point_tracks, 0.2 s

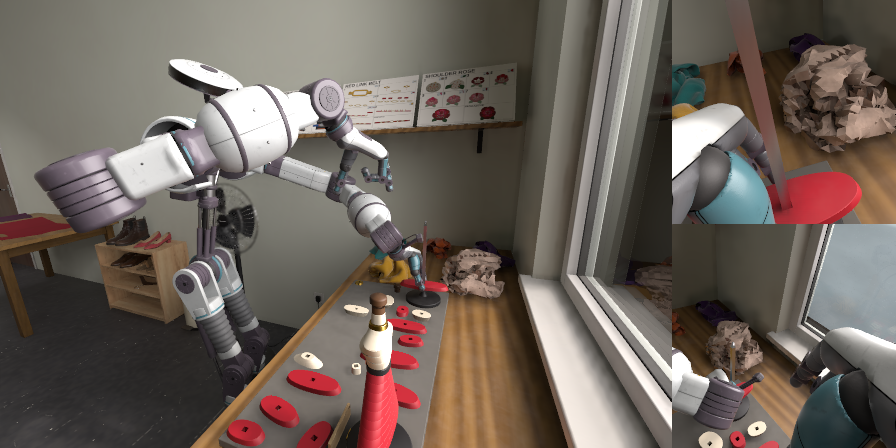R 75 -97 812, -1 83 56, 99 -6 11, 84, tips 21 -14 152, 21 127 153, 9 55 93. L 312 208 1113, 40 91 8, -37 24 -89, 31, tips 22 -23 153, 22 -94 154, 9 -55 79. Base. Camera 1378, -4 -97 -25
0: (366.6, 141.9, 0.744)
1: (343.8, 187.2, 0.806)
2: (382.6, 185.4, 0.817)
3: (0.021, -0.014, 0.152)
4: (0.021, 0.127, 0.153)
5: (0.009, 0.055, 0.093)
10: (408.9, 250.6, 1.103)
11: (420.4, 283.6, 1.090)
12: (422.2, 277.8, 1.136)
13: (0.022, -0.023, 0.153)
14: (0.022, -0.094, 0.154)
15: (0.009, -0.055, 0.079)
base: (0.000, 0.000, 0.000)

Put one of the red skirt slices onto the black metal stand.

0: (361.8, 143.4, 0.739)
1: (342.1, 188.7, 0.802)
2: (376.5, 187.2, 0.810)
3: (0.021, -0.006, 0.153)
4: (0.021, 0.114, 0.154)
10: (408.9, 250.8, 1.103)
11: (420.5, 283.8, 1.091)
12: (422.1, 278.1, 1.136)
13: (0.022, -0.022, 0.153)
14: (0.022, -0.095, 0.154)
